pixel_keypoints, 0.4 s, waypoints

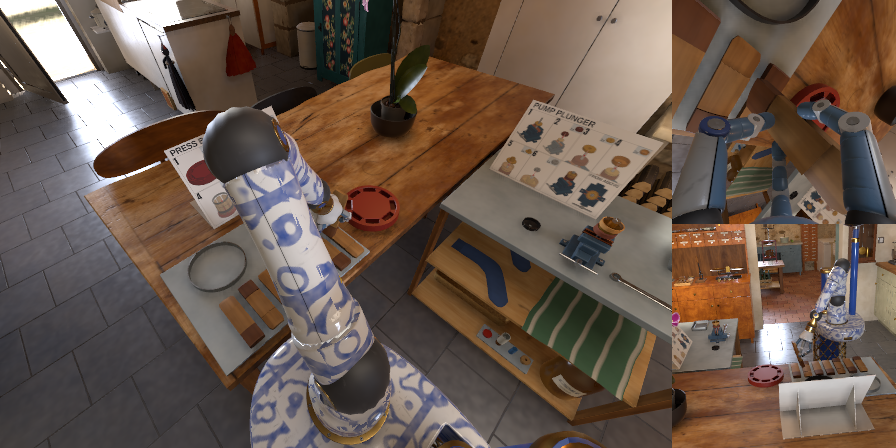R -13 -22 904, 15 19 97, 56 -83 8, 38, tips 0 -20 142, 29 9 145, -29 9 145. Base. Camera 1586, 0 -65 -76

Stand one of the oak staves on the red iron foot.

R498453576512470562519454546i481497494m519497494 B500500500
